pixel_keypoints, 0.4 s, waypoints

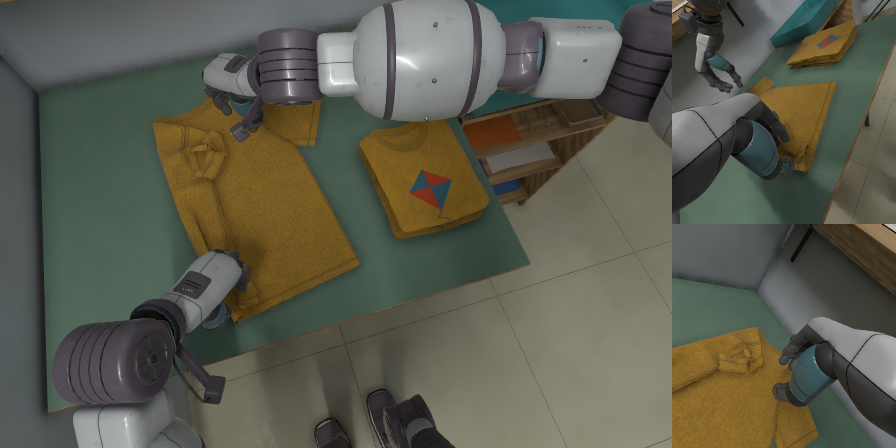R -176 -201 723, -8 26 96, -75 -66 11, 36, tips 21 30 153, 30 86 154, 6 86 154. L -174 121 648, -3 35 94, -31 89 -34, 28, tips 21 -35 153, 30 -82 154, 6 -84 155. Base. Camera 721, 2 -38 -93

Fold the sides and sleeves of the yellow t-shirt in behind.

R392276502416352501392321502t500500500i500500500m500500500 L386589573397635558410592560t500501500i500500500m500501500 B500500500
